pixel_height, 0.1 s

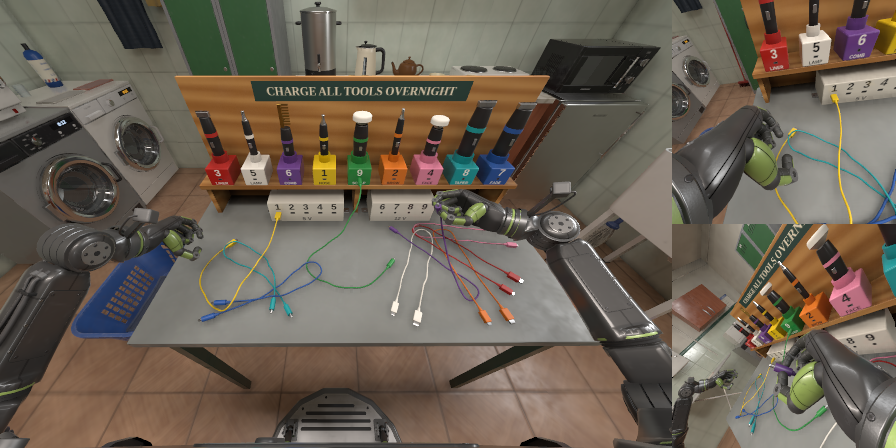R 222 344 372, -98 13 -17, -17 -2 98, 1, tips 18 35 106, 19 56 107, 7 46 61, -10 44 54, -22 42 50. L -335 441 353, 43 89 16, 29 3 -96, 17, tips 18 -25 106, 17 -69 108, 6 -44 74, -10 -40 66, -21 -39 60. Base. Head 0 46. Camera 555, 0 72 70, 100 0 0

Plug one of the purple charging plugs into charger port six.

R447197258496496516499t501514492i503486491m500499501r500500501l501500501 L201244115500500500501t500500500m500500500r500500500l500500499 B500500500 E499500
